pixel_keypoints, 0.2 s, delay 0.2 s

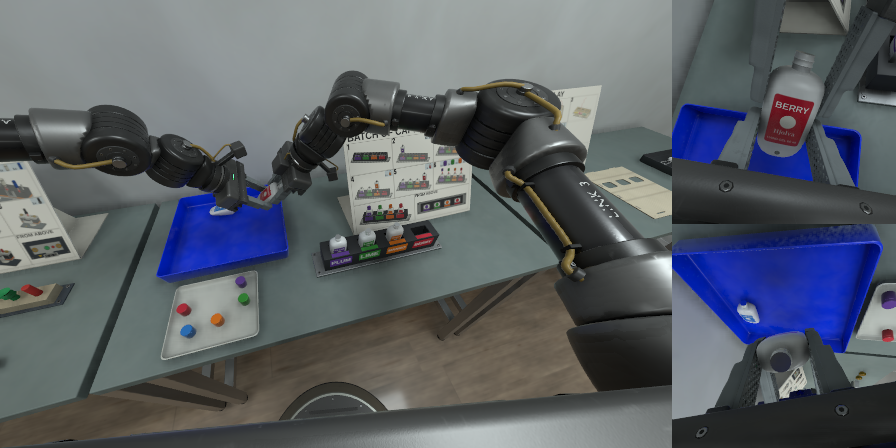R -156 -83 567, -63 45 63, 24 89 -39, 43. L -184 -69 581, 54 22 81, 26 88 -41, 43. Base. Camera 544, 0 -67 -74

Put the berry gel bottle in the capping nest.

R463406500436437497440463504 L385433501430479494427440507 B500500500
